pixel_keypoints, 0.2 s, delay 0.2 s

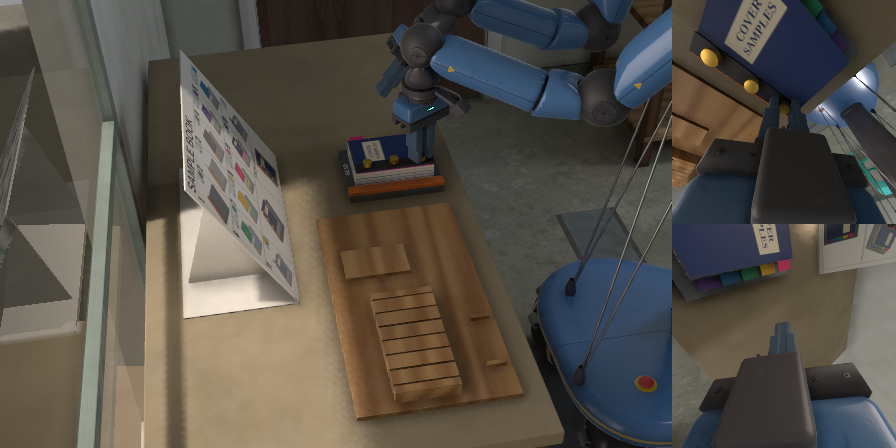R 94 -268 1869, -59 70 40, -79 -40 -47, 0. L 157 -134 1760, 4 77 64, 79 -42 44, 17. Base. Camera 1109, -5 -77 -64

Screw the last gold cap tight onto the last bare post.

R583227500550301500542294500 L585316504589399497578397509 B500500500
